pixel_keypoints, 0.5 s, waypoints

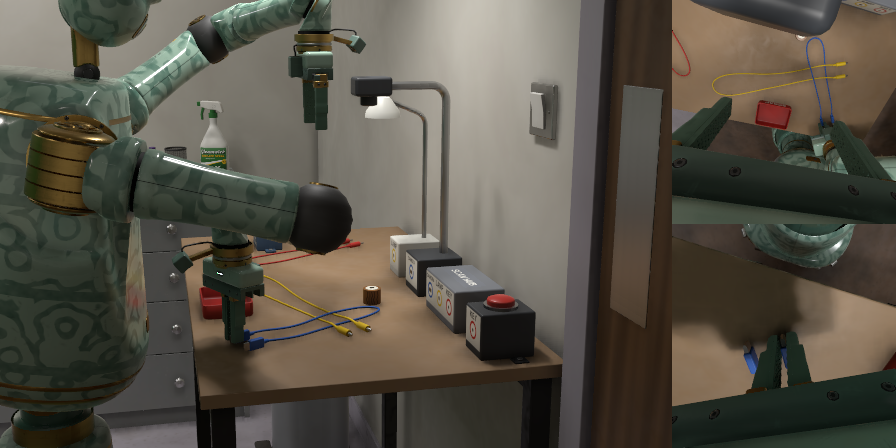R -167 179 1425, 0 98 22, -65 -17 74, 8. L -38 -188 1569, 1 98 22, 20 21 -96, 110. Base. Camera 503, -1 -98 -22

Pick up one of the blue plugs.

R402500502421606502410607493 L477242500 B500500500
